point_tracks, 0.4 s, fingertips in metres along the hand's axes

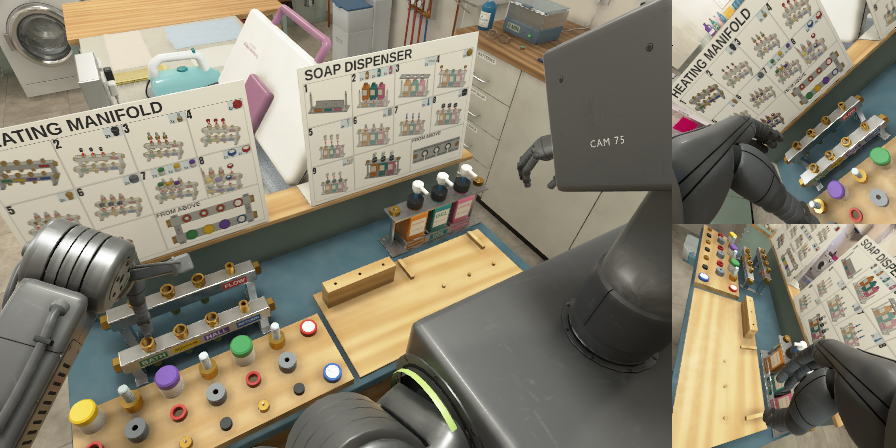R 399 -81 836, 2 73 69, -97 -15 20, 30, tips 12 18 104, 17 61 105, 4 60 105, -10 61 102, -23 63 92. L -257 100 560, -1 72 69, 46 62 -64, 81, tips 13 10 103, 18 -89 104, 3 -90 105, -11 -90 102, -24 -88 86. Base. Camera 794, 1 -72 -69
0: (559.7, 127.5, 0.753)
1: (552.5, 183.2, 0.831)
2: (525.5, 179.7, 0.841)
3 thumb: (0.012, 0.018, 0.104)
4 index: (0.017, 0.061, 0.105)
5 middle: (0.004, 0.060, 0.105)
6 ring: (-0.010, 0.061, 0.102)
7 little: (-0.023, 0.063, 0.092)
10: (106.2, 234.5, 0.477)
11: (145.9, 328.8, 0.528)
12: (133.4, 272.4, 0.592)
13 thumb: (0.013, 0.010, 0.103)
14 index: (0.018, -0.089, 0.104)
15 middle: (0.003, -0.090, 0.105)
16 ring: (-0.011, -0.090, 0.102)
17 little: (-0.024, -0.088, 0.086)
base: (0.000, 0.000, 0.000)

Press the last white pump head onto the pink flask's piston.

done
